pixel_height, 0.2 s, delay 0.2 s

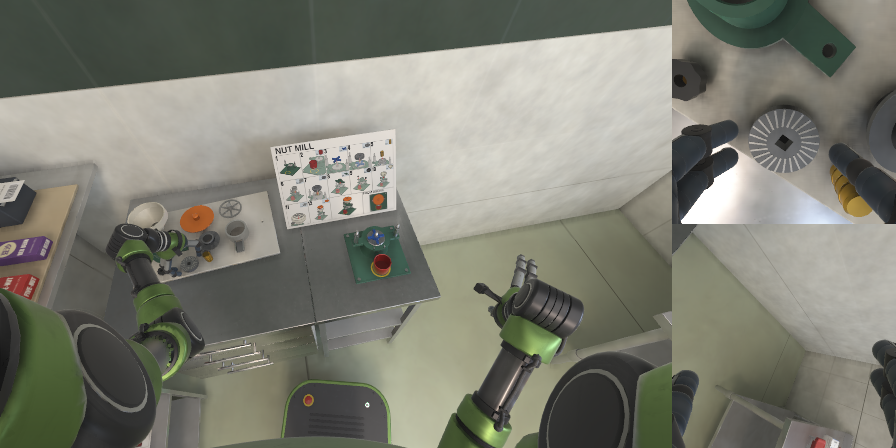R 414 671 258, 42 62 66, 33 -78 52, 126, tips 0 -75 146, 12 74 147, -12 74 147. L -490 882 425, 0 100 -1, 66 0 75, 68, tips 0 43 145, 12 -42 146, -12 -42 147. Base. Camera 918, 0 84 55, 100 0 0

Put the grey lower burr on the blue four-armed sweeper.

R508286247500500500500t500500500i500500500m500500500 L188262027500500500499t500501500i500500500m500500500 B500500500
